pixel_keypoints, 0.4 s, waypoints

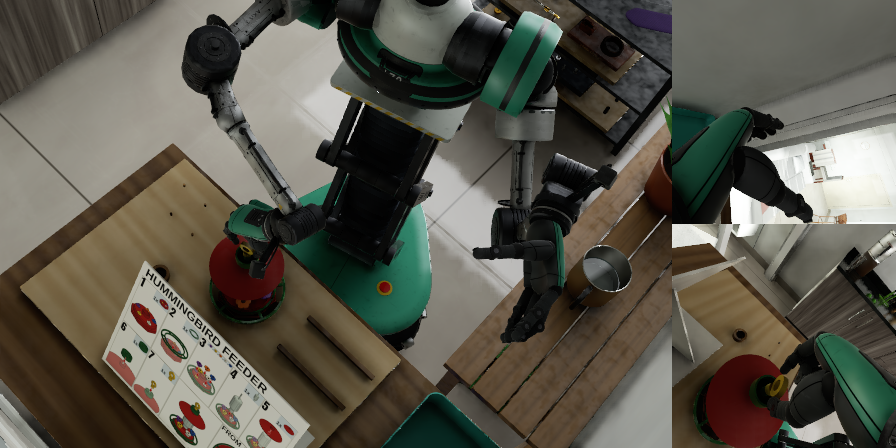R -170 43 1499, -9 44 89, -84 -52 17, 20, tips 14 22 124, 15 71 126, 6 43 72, -10 42 62, -22 40 56. L 216 92 1047, -86 34 -38, -39 -92 6, 96, tips 15 12 123, 21 -106 124, 4 -106 125, -13 -107 122, -28 -104 102. Base. Camera 1628, 10 -44 -89

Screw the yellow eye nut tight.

R410485488421529492400526486t500500500i500500500m500500501r500500502l500500501 L728553500
